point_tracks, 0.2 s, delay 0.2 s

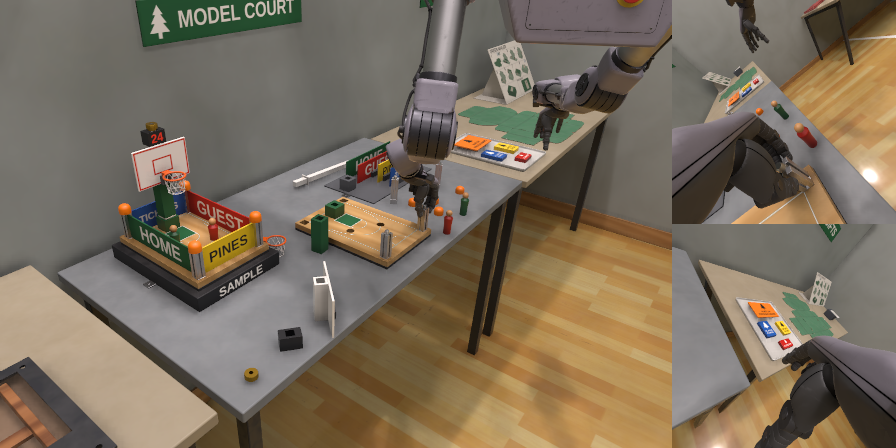R 670 -271 1669, -1 87 49, 16 -48 86, 96, tips 15 -12 123, 26 105 124, 5 106 125, -16 106 122, -40 102 103. L 247 -39 1439, 0 87 49, -67 37 -65, 20, tips 15 -28 124, 22 -63 125, 5 -63 125, -12 -43 56, -28 -40 51. Base. Camera 753, 1 -87 -49
0: (549.3, 103.0, 1.611)
1: (545.0, 145.7, 1.619)
2: (538.2, 133.5, 1.719)
3: (0.015, -0.012, 0.123)
4: (0.026, 0.105, 0.124)
5: (0.005, 0.106, 0.125)
6: (-0.016, 0.106, 0.122)
7: (-0.040, 0.102, 0.103)
10: (427.1, 169.7, 1.380)
11: (419.2, 211.7, 1.426)
12: (427.2, 206.7, 1.452)
13: (0.015, -0.028, 0.124)
14: (0.022, -0.063, 0.125)
15: (0.005, -0.063, 0.125)
16: (-0.012, -0.043, 0.056)
17: (-0.028, -0.040, 0.051)
base: (0.000, 0.000, 0.000)

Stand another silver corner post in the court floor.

0: (549.3, 102.9, 1.611)
1: (544.9, 145.6, 1.619)
2: (538.2, 133.5, 1.719)
10: (427.7, 157.8, 1.367)
11: (419.2, 201.0, 1.411)
12: (428.4, 195.3, 1.442)
13: (0.015, -0.023, 0.124)
14: (0.022, -0.068, 0.125)
15: (0.005, -0.069, 0.125)
16: (-0.012, -0.042, 0.058)
17: (-0.028, -0.039, 0.053)
